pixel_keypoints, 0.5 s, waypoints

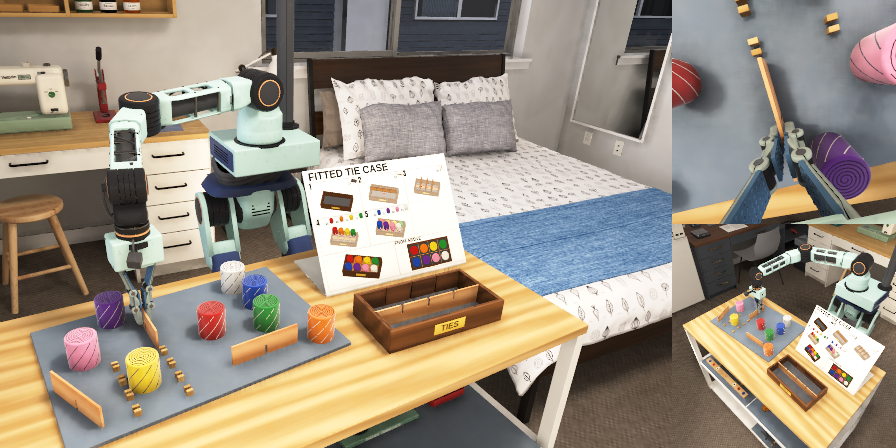R -400 184 1126, -5 91 41, -82 20 -53, 3. Base. Camera 1474, 4 -91 -42

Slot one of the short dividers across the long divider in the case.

R299541491310617490302620493 B500500500
